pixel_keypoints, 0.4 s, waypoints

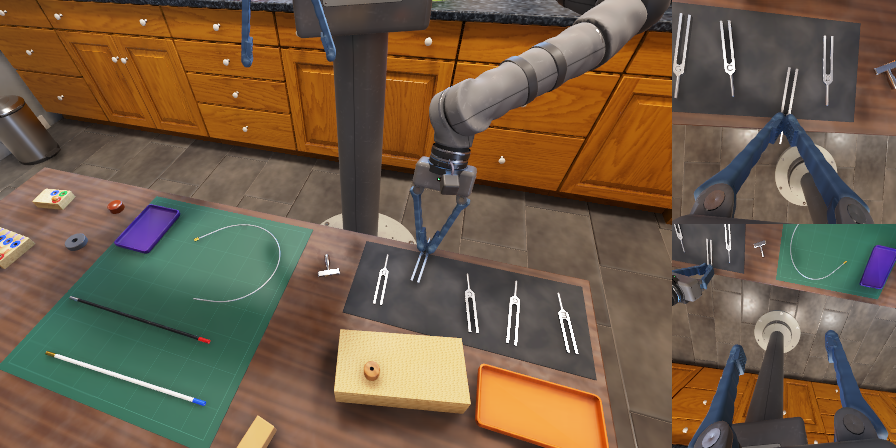R -79 -282 585, 6 67 74, -100 6 3, 124. L 176 39 678, -10 88 46, -92 -26 30, 0. Camera 557, -5 -67 -74

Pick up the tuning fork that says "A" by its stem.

R439128500495242500410251500 L606437523583518524599524519
